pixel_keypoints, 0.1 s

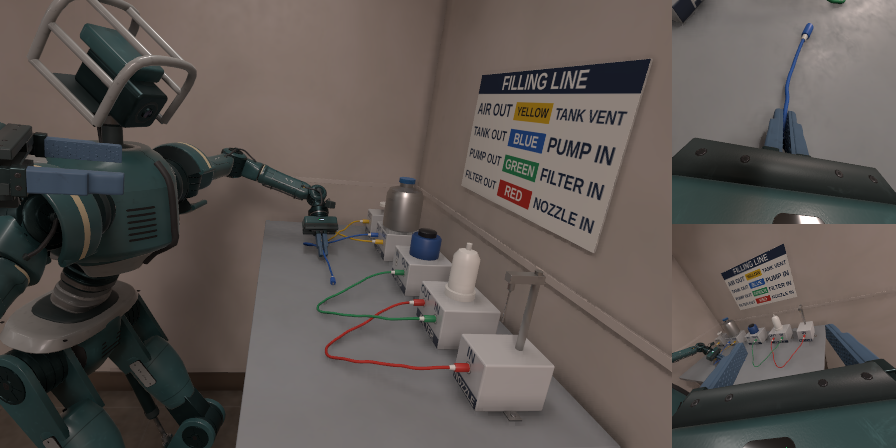R -238 -61 434, 88 2 48, 44 37 -81, 110. L -41 92 1325, 12 90 -41, -95 -1 -30, 5. Base. Camera 495, 10 -95 -29

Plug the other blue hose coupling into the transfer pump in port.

R134396500 L482493501484543502489543501
